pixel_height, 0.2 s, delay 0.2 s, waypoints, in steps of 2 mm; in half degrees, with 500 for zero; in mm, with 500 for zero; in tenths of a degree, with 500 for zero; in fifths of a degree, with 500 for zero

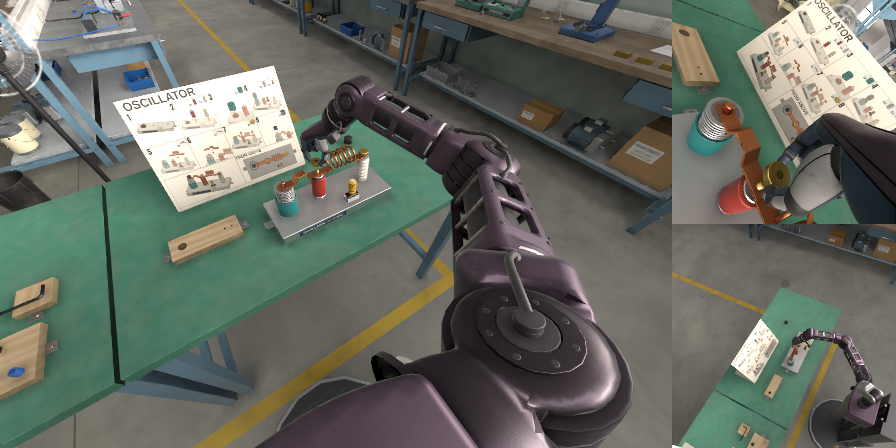R -53 407 522, 0 100 0, -88 0 47, 13, tips 13 21 104, 13 56 105, 6 37 53, -9 36 47, -18 35 43. Base. Head -32 52. Camera 1405, 0 79 61, 100 0 0

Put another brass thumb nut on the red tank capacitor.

R315160498500501500487t501512497i502488497m500500500r501499500l501499501 B500500500
